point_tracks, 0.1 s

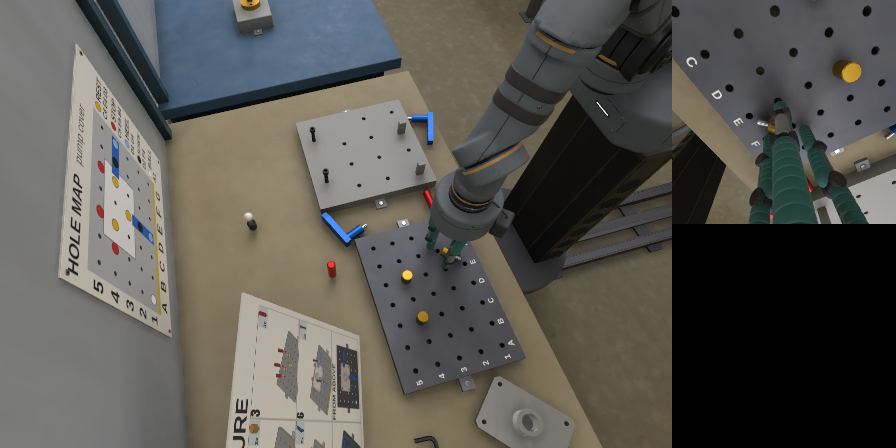R 210 50 770, 4 47 88, -87 46 -20, 38. Base. Camera 1606, -4 -47 -88
0: (457.3, 219.3, 0.665)
1: (455.2, 242.0, 0.776)
2: (430.9, 256.1, 0.765)
base: (0.000, 0.000, 0.000)

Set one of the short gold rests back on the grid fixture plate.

0: (457.4, 219.2, 0.665)
1: (447.4, 246.6, 0.772)
2: (439.0, 251.4, 0.768)
